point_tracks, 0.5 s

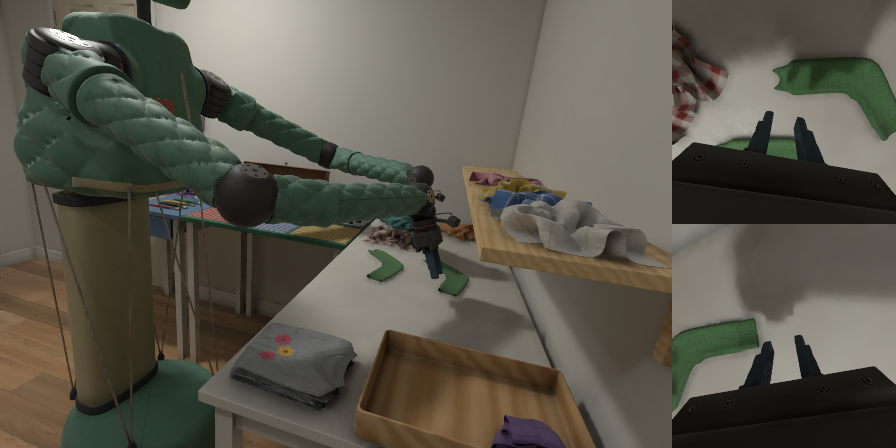R 277 133 983, 25 97 6, -49 18 -85, 30. L 297 47 1258, 6 96 27, 15 26 -95, 30. Base. Camera 1213, 8 -96 -25
0: (425.3, 229.2, 0.976)
1: (437.6, 268.6, 1.005)
2: (433.1, 274.0, 0.962)
10: (419.3, 203.0, 1.226)
11: (421.8, 238.3, 1.234)
12: (416.4, 234.2, 1.282)
base: (0.000, 0.000, 0.000)

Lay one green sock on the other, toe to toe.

0: (438.0, 231.9, 1.033)
1: (446.8, 269.3, 1.066)
2: (442.8, 274.4, 1.023)
10: (432.0, 213.1, 1.234)
11: (433.8, 248.1, 1.245)
12: (426.4, 243.6, 1.291)
